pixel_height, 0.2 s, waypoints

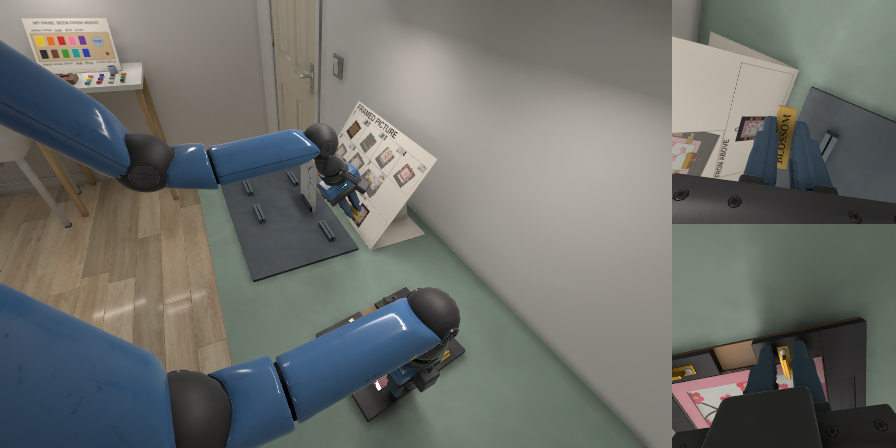R 152 590 242, 0 100 0, -87 0 -50, 19. L 68 491 633, 38 91 18, -75 42 -51, 17. Base. Camera 624, 4 65 76, 100 -5 0

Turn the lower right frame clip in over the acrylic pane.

R401380046500492500500 L351208133500500500483 B500500500
